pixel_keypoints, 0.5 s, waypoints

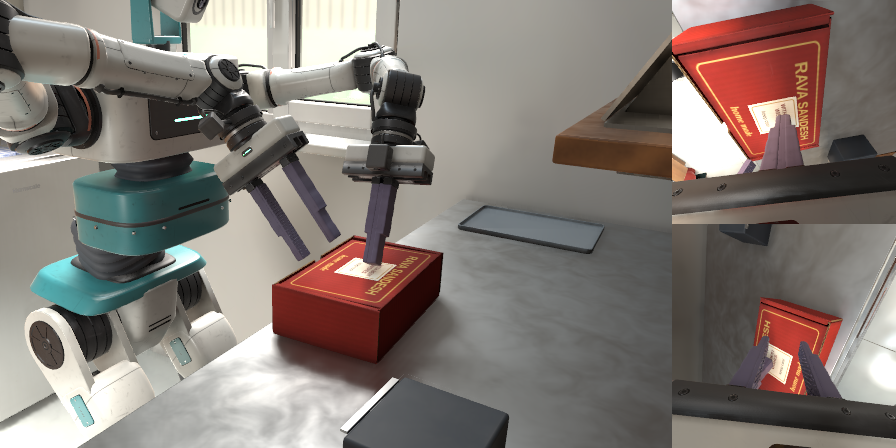R -29 24 821, 54 84 2, -75 47 47, 47. L 55 48 870, -17 97 -17, 88 7 -48, 0. Base. Camera 404, 3 -95 -30

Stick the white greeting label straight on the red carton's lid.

R383405397459500414417541410 L556440485542560492528554493 B500500500
